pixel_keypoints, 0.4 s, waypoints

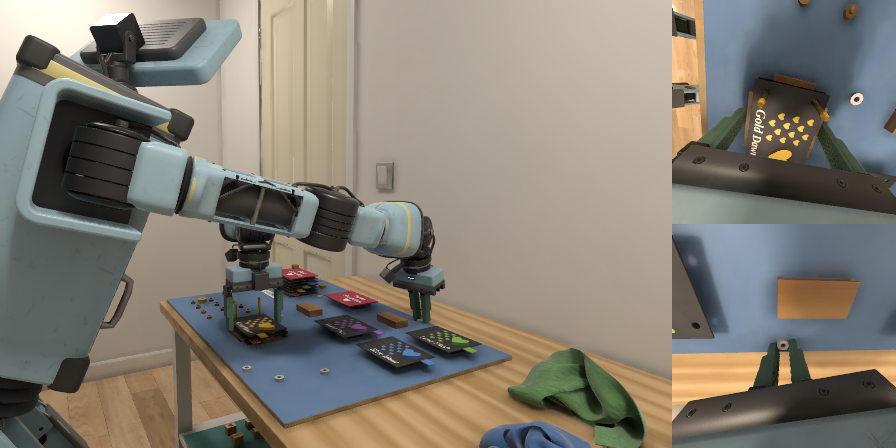R 199 214 1103, 14 95 28, -72 -9 69, 15. L -178 210 1038, -1 99 12, 85 -5 52, 100. Base. Camera 358, 1 -99 -11

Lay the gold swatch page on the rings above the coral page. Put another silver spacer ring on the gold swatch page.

R577554498585627504578625494 L417549496443623496391636499
